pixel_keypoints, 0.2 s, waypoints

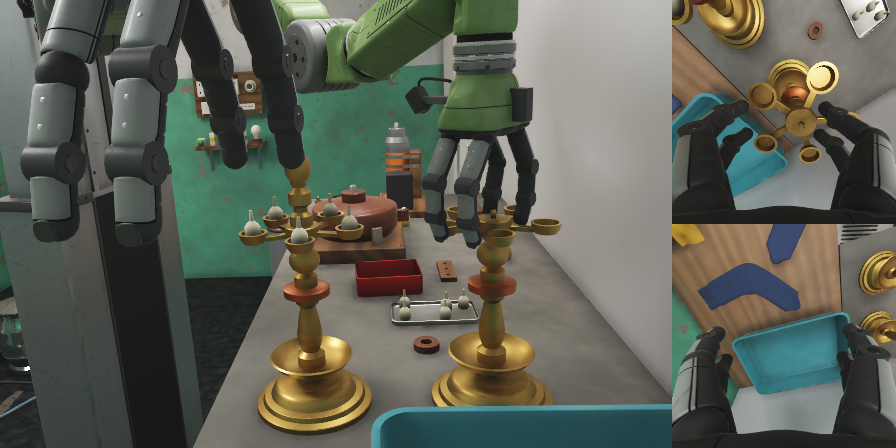R -67 -26 292, 6 96 27, 31 -27 91, 126, tips 18 -74 147, 18 74 147, -18 74 147, -18 -74 147. L 153 -5 629, 6 96 27, 70 -23 68, 77, tips 19 46 147, 18 -47 147, -18 -46 147, -18 46 147. Base. Camera 391, -6 -96 -27

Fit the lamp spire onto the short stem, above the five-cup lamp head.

R329086499 L646288497667451495619479500t500501500i500501500m500500500r500501500 B500500500
